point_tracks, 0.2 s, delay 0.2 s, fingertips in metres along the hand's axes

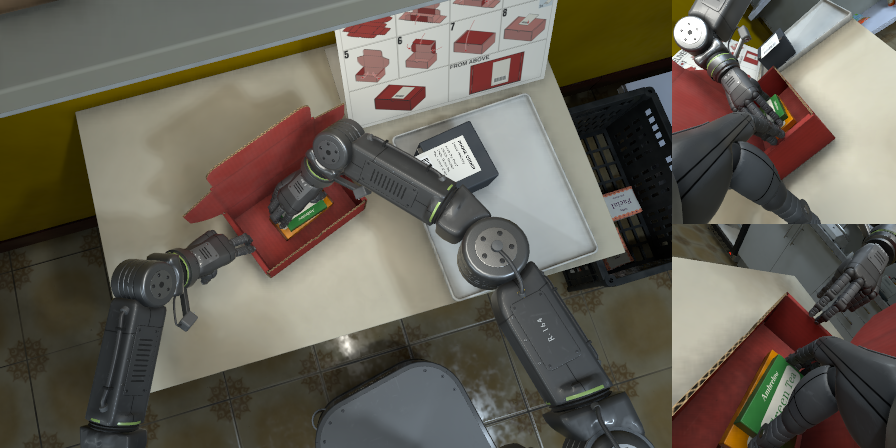R -66 -28 1038, 0 21 98, -82 57 -12, 81, tips 12 -10 103, 17 87 105, 3 84 105, -10 84 102, -23 81 89. L -195 70 974, 0 20 98, -78 62 -12, 81, tips 13 10 103, 20 -89 104, 5 -90 105, -9 -34 55, -18 -33 50. Base. Camera 1052, 0 -21 -98
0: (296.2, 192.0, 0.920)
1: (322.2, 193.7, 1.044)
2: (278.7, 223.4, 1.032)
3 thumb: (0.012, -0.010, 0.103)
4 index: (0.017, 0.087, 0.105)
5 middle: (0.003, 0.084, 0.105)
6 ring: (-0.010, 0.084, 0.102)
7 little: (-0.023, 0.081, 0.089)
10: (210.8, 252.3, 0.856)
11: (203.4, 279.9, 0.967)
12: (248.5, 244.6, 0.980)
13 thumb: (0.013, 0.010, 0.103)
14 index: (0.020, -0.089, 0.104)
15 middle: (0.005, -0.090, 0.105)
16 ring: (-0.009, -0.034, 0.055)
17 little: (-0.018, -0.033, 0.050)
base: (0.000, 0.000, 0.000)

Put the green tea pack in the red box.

0: (296.4, 192.2, 0.923)
1: (322.3, 194.1, 1.046)
2: (278.9, 223.7, 1.034)
3 thumb: (0.012, -0.013, 0.102)
4 index: (0.017, 0.089, 0.104)
5 middle: (0.004, 0.087, 0.105)
6 ring: (-0.010, 0.087, 0.102)
7 little: (-0.023, 0.084, 0.088)
10: (211.3, 252.1, 0.858)
11: (203.5, 280.0, 0.969)
12: (248.6, 244.9, 0.982)
13 thumb: (0.013, 0.010, 0.104)
14 index: (0.021, -0.089, 0.104)
15 middle: (0.005, -0.087, 0.106)
17 little: (-0.017, -0.033, 0.050)
